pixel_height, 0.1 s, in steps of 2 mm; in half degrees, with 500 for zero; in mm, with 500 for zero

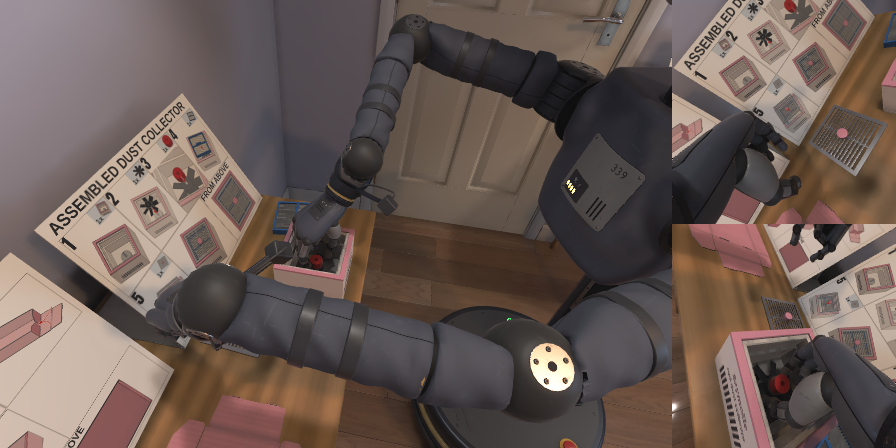R -17 589 509, 1 100 1, -83 1 -55, 18, tips 15 23 124, 16 70 125, 6 43 71, -10 39 62, -22 40 56. L -177 516 300, 0 100 0, 76 0 -65, 23, tips 15 -21 124, 15 -73 125, 7 -44 74, -10 -40 66, -22 -39 59. Camera 1383, 2 69 72, 100 -3 0

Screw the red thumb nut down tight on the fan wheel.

R316258397499468500494t500504500i500496500m500500503r500501504l501499504 L204331434500500500499t500500500i500501500m500500500r500500500l501500500
